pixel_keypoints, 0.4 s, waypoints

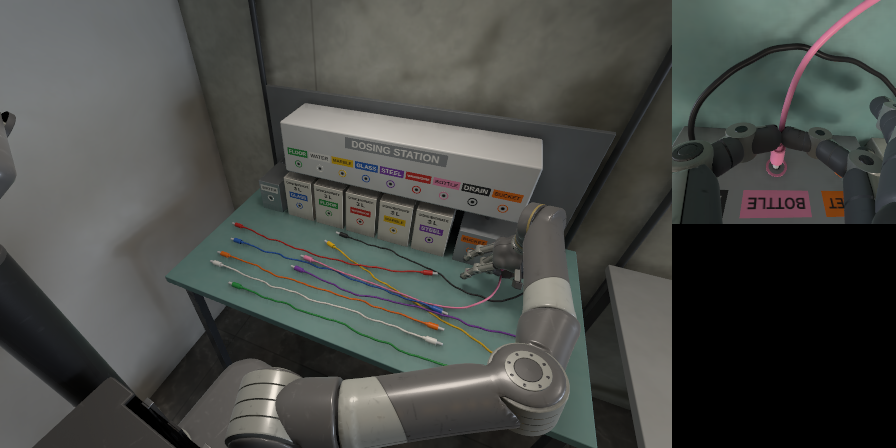R 476 146 1000, 7 52 85, -95 -23 22, 0, tips 0 -15 159, 30 94 176, 0 7 162, -30 94 176. Base. Camera 1648, -2 -76 -65

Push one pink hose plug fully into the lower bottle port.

R676542508664570508657568508t500514491i500501500m500479485r500500500 B500500500
